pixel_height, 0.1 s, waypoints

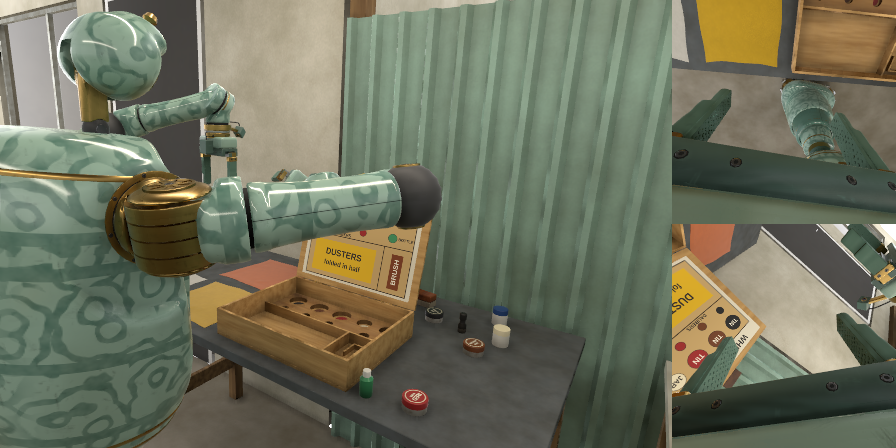R -93 182 1068, -36 16 92, -76 -63 -19, 110. L -309 180 1183, 0 100 0, 72 0 -69, 110. Base. Camera 599, 1 23 97, 100 -4 0

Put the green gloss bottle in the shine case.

R335236313453578561500 L218181419
